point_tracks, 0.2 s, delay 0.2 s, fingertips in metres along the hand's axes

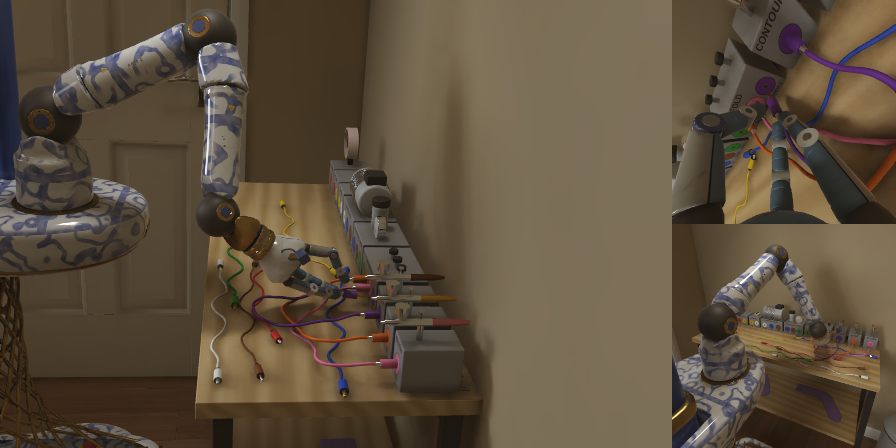R -9 121 1438, 76 54 36, -63 75 19, 15, tips 0 -32 147, 3 -1 151, -12 -1 151. Base. Camera 660, 6 -93 -35
0: (277.7, 254.9, 1.394)
1: (336.0, 282.6, 1.434)
2: (323.8, 297.0, 1.441)
3 thumb: (0.000, -0.032, 0.147)
4 index: (0.003, -0.001, 0.151)
5 middle: (-0.012, -0.001, 0.151)
base: (0.000, 0.000, 0.000)

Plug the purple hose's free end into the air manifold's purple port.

0: (278.5, 254.7, 1.392)
1: (337.0, 282.5, 1.432)
2: (324.7, 297.0, 1.439)
3 thumb: (0.000, -0.033, 0.147)
4 index: (-0.009, -0.004, 0.146)
5 middle: (0.005, -0.002, 0.144)
